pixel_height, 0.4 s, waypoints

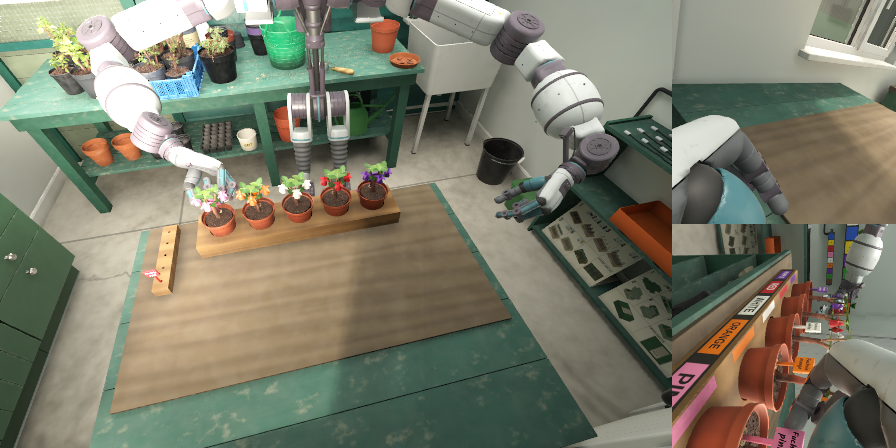R -335 595 572, 22 56 -80, 97 -4 25, 12, tips 24 35 133, 26 80 135, 9 56 78. L 458 624 585, -73 65 21, 27 0 96, 21, tips 21 -29 154, 22 -87 155, 9 -54 93. Base. Camera 733, -1 76 64, 100 1 0

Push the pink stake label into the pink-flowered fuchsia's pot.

R214205135500500500488t501506498i501492497m500500500 L502206110500500500499t500500500i500500500m500500500 B500500500
